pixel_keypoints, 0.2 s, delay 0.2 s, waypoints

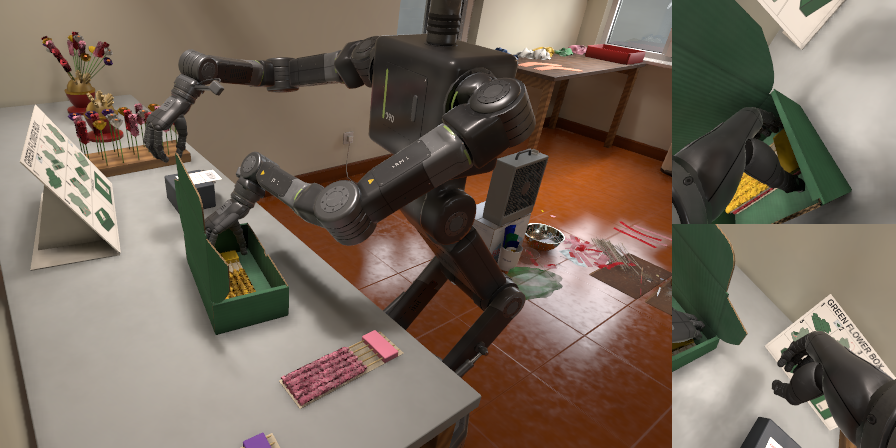R -404 -170 1171, -6 86 50, -69 33 -65, 21, tips 15 29 124, 21 65 125, 4 65 125, -13 66 121, -27 68 109. L -271 72 1141, 2 93 36, 90 -17 40, 87, tips 15 4 125, 21 -98 126, 4 -98 125, -13 -98 121, -27 -96 107. Base. Camera 1439, 6 -87 -50

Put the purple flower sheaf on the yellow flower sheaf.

R330324500345392502327398498t500499500i500501500m500499499r500501500l500500500 L381466495406531494365543496t500501500i500501500m500500500r500499500l500498500 B500500500
